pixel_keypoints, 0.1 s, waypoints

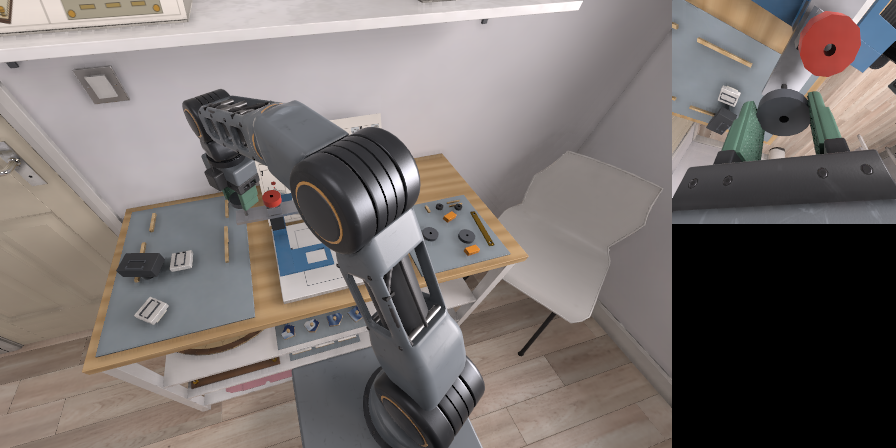R -209 -61 625, 0 65 76, 82 44 -37, 46. Base. Head -15 50. Camera 737, 0 -64 -77

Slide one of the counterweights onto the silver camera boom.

R390391505396452502414467508 B500500500 E505500
